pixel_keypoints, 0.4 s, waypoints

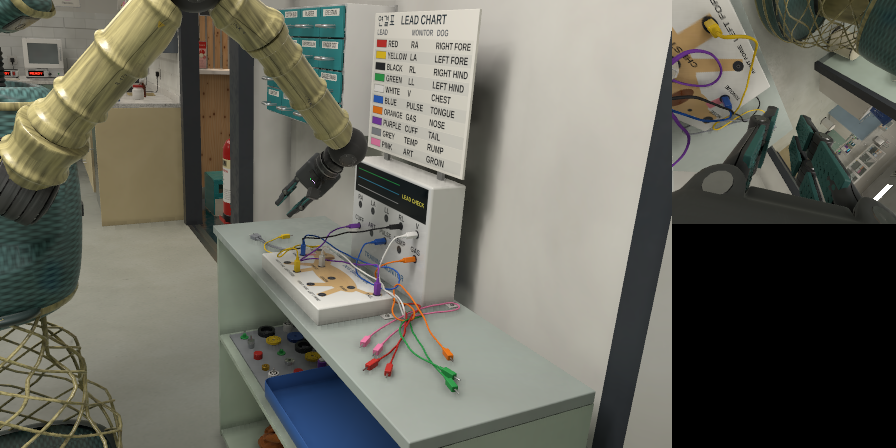R -110 -53 1471, -59 50 64, -70 -71 -9, 27. Base. Camera 1328, 4 -96 -29

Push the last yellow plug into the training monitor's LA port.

R479433521454471525446445529 B500500500
